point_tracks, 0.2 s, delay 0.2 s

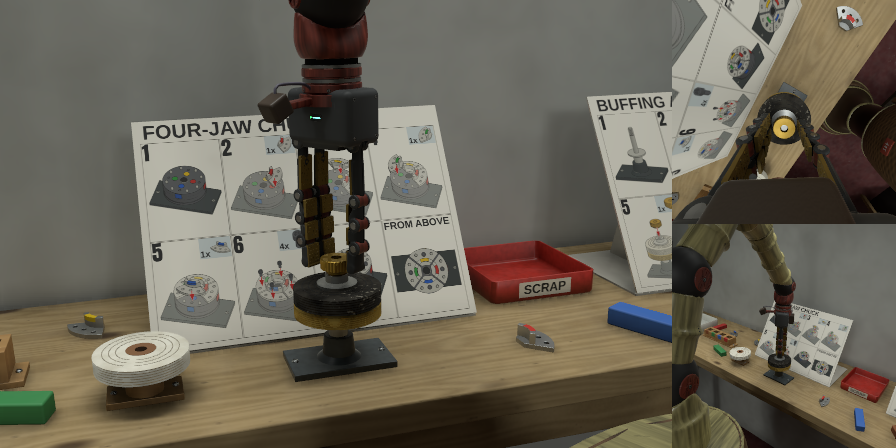R 0 29 831, 3 97 26, 73 16 -66, 43. Camera 381, -3 -97 -26
0: (332.6, 142.1, 0.800)
1: (315.3, 243.7, 0.852)
2: (356.5, 253.7, 0.810)

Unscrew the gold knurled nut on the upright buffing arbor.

0: (332.3, 142.3, 0.799)
1: (336.3, 240.9, 0.861)
2: (335.4, 257.3, 0.800)
